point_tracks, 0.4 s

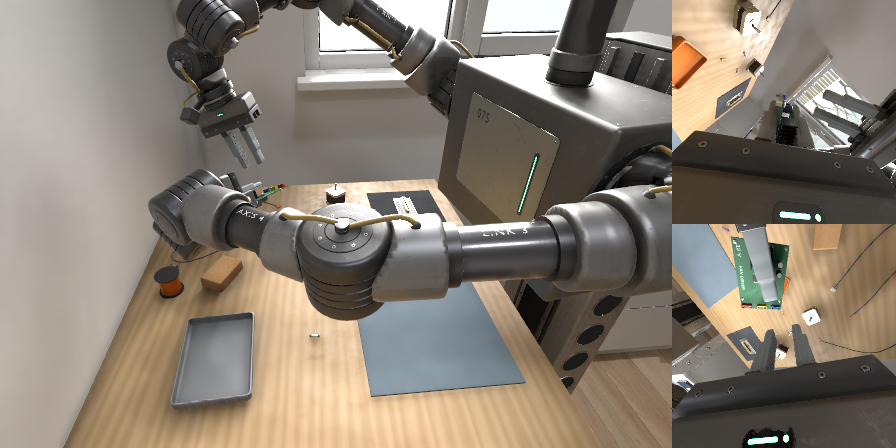R -172 -132 796, 36 79 50, -92 21 34, 23. L -155 -61 773, 33 -33 88, -35 -91 -20, 17. Base. Camera 1367, 0 -82 -57
0: (220.5, 102.6, 0.736)
1: (259.5, 155.2, 0.788)
2: (241.6, 160.9, 0.803)
10: (221.0, 210.4, 0.667)
11: (253.1, 183.5, 0.769)
12: (260.5, 201.0, 0.777)
base: (0.000, 0.000, 0.000)

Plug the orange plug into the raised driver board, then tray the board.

0: (248.8, 114.3, 0.795)
1: (273.9, 158.3, 0.884)
2: (255.5, 164.5, 0.877)
10: (221.1, 210.1, 0.667)
11: (254.9, 187.4, 0.771)
12: (258.9, 196.8, 0.775)
base: (0.000, 0.000, 0.001)
